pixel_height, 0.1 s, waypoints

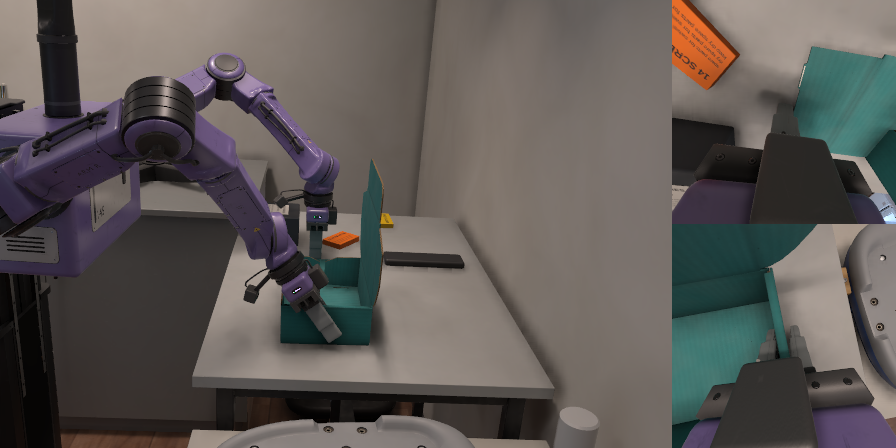R 25 573 1067, 60 80 -10, 1 -13 -99, 20. L -16 591 1477, 0 100 0, 5 0 -100, 0. Base. Camera 603, 2 33 94, 100 -6 0

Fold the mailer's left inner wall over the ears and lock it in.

R332335019499501498496 L315251017500502500500 B500500500
